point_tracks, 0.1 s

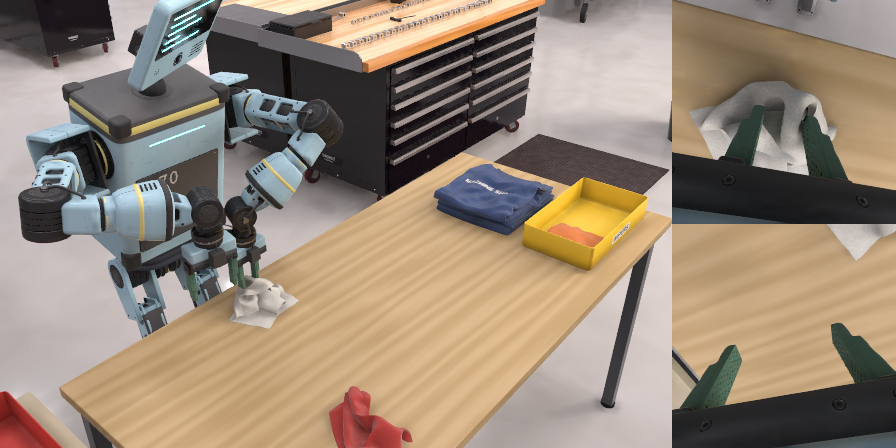R -277 142 1568, 1 86 51, 79 -32 52, 90. L -238 151 1881, 3 86 51, 67 -40 62, 40. Base. Camera 1138, -2 -86 -51
0: (207.5, 240.9, 1.506)
1: (191.3, 294.6, 1.539)
2: (234.1, 276.9, 1.596)
10: (243.0, 241.1, 1.819)
11: (255.6, 273.4, 1.900)
12: (239.0, 283.3, 1.862)
base: (0.000, 0.000, 0.000)

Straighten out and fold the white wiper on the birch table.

10: (243.0, 240.1, 1.817)
11: (255.6, 272.5, 1.898)
12: (239.0, 282.3, 1.860)
